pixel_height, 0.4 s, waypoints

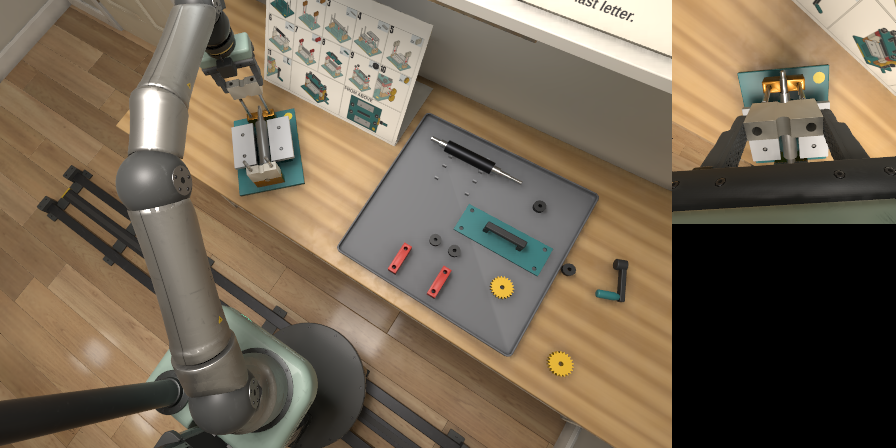R -325 778 586, 0 100 -1, 99 0 15, 71. Base. Camera 958, -13 95 29, 99 14 0

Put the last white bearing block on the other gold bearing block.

R244088159501502500488 B500500500
